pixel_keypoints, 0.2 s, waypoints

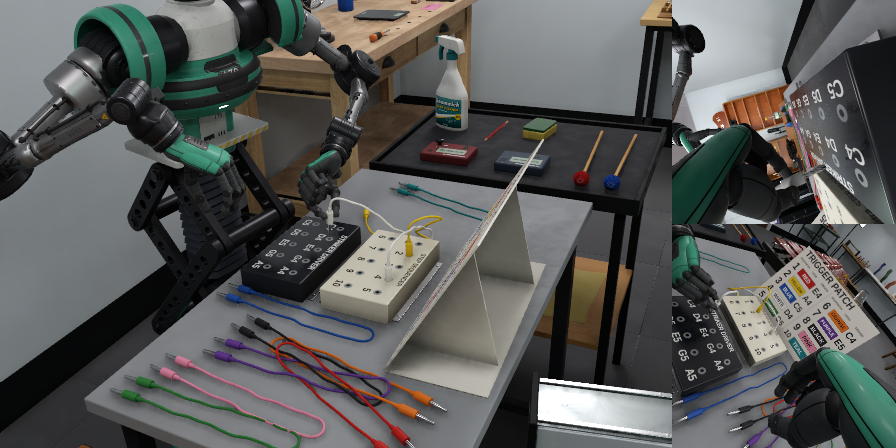R -202 -33 1198, 6 88 46, 100 -9 2, 18, tips 15 30 124, 21 63 125, 4 63 125, -12 64 122, -27 66 109. L -16 -23 1442, 33 77 -54, 94 -20 29, 2, tips 16 -34 125, 16 -57 125, 6 -45 63, -10 -43 56, -22 -42 51. Base. Camera 1550, -7 -89 -46

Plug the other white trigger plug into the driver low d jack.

Ri500500500m500500501r500500500l500500500 L474423504495484502487486503t501484494i502514494m500500500r500500500l500500500
